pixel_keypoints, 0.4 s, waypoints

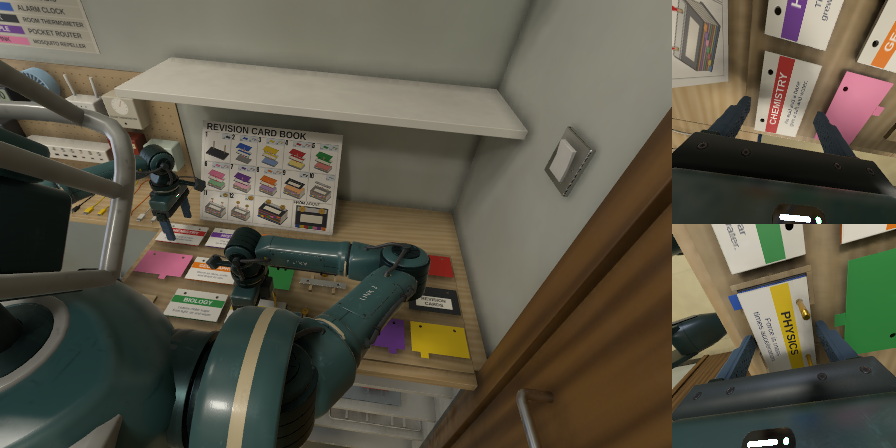R -187 202 773, -5 76 65, 11 -64 76, 84. L -444 2 942, -5 76 65, -11 64 -76, 88. Base. Camera 700, 6 -76 -65

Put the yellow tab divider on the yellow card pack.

R417550442415637441430577454 B500500500
